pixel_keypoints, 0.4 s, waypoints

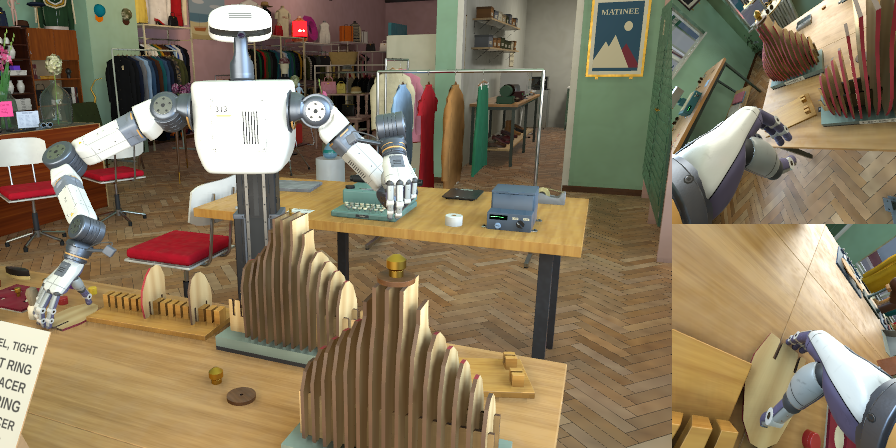R -702 233 1563, -3 91 41, -49 34 -80, 96, tips 15 -17 120, 21 111 121, 4 112 123, -12 112 119, -28 109 99. L 136 -30 1450, 1 97 26, -11 -25 96, 23, tips 15 -28 124, 23 -66 126, 6 -66 125, -10 -40 66, -22 -39 60. Base. Camera 637, -1 -97 -26

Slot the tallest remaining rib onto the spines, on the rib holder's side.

R232568509256613509220642509t499500500i500500500m500500500r500500500 L555407500553477502556484498t500501500i499500500m500500500r500500501l500500500 B500500500
